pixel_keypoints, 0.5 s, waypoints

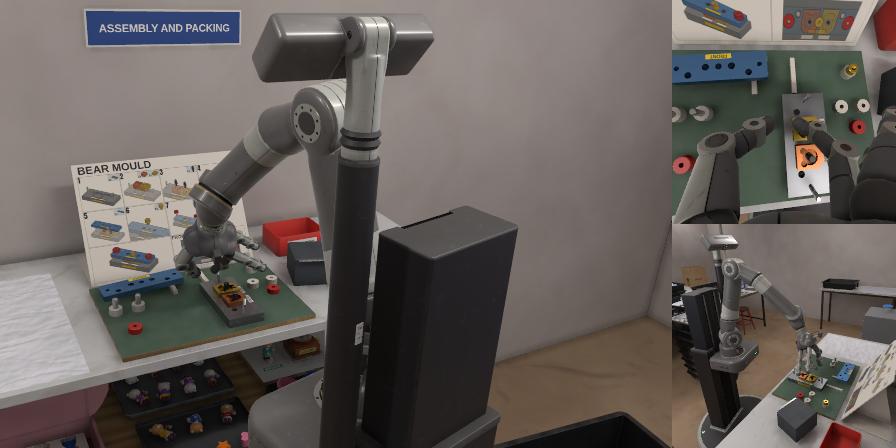R -296 102 1573, -22 58 79, 92 -16 37, 22, tips 0 -24 175, 30 124 157, 0 22 178, -30 124 158. Base. Camera 812, 6 -92 -38

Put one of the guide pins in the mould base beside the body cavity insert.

R311541476293588471314579478t500500500i500500500m500500500r500501500 B500500500
